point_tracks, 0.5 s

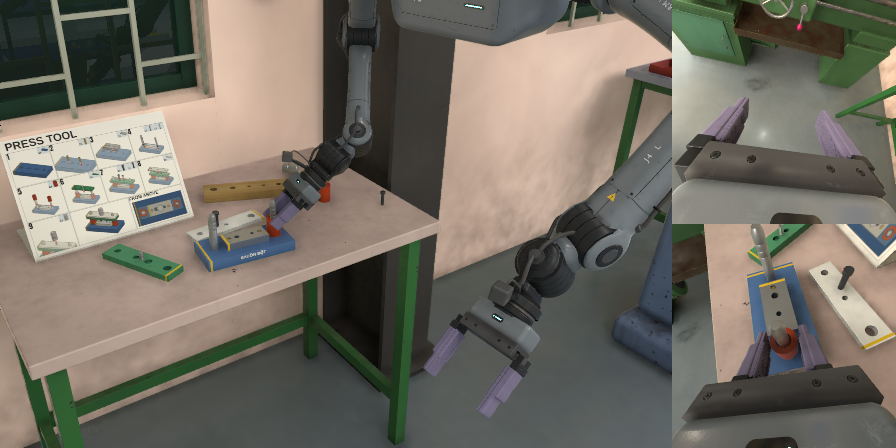R -152 -13 1655, -71 71 4, -40 -44 80, 41. L 174 228 961, -60 80 -7, -60 -39 70, 94. Base. Camera 854, 1 -88 -48
0: (307.1, 182.7, 1.651)
1: (276.6, 223.3, 1.631)
2: (268.3, 212.3, 1.680)
10: (508.1, 316.4, 0.969)
11: (430.4, 363.2, 1.001)
12: (488.9, 408.2, 0.921)
base: (0.000, 0.000, 0.000)

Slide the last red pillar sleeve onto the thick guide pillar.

0: (307.4, 171.5, 1.638)
1: (277.4, 213.6, 1.612)
2: (267.2, 199.7, 1.675)
10: (508.1, 316.4, 0.969)
11: (430.5, 363.2, 1.001)
12: (488.9, 408.2, 0.920)
